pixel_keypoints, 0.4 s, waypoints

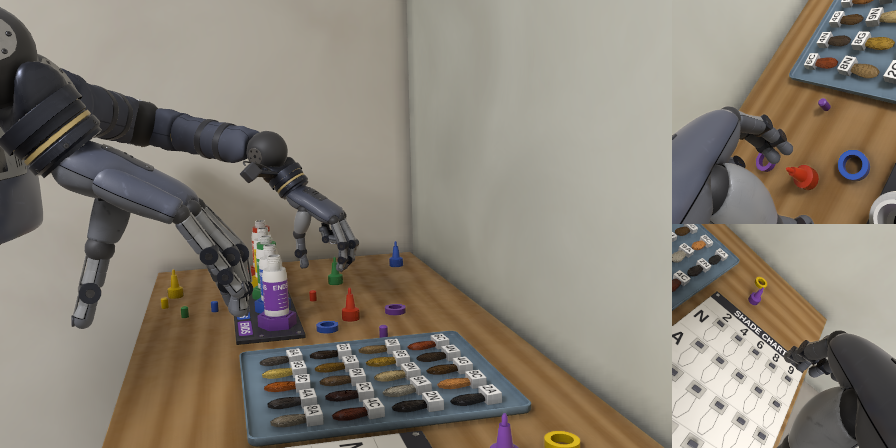R -140 64 561, 4 98 18, 96 -9 25, 96, tips 15 -12 123, 21 106 124, 4 106 125, -13 107 122, -28 104 102. L -23 67 1239, 5 98 18, -93 -2 37, 57, tips 14 -11 125, 24 -82 125, 6 -83 126, -10 -40 66, -22 -39 59. Base. Camera 395, -5 -98 -18

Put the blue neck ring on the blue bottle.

L486499466473598473505605461t500500500i500500500m500500500r500500500l500500500
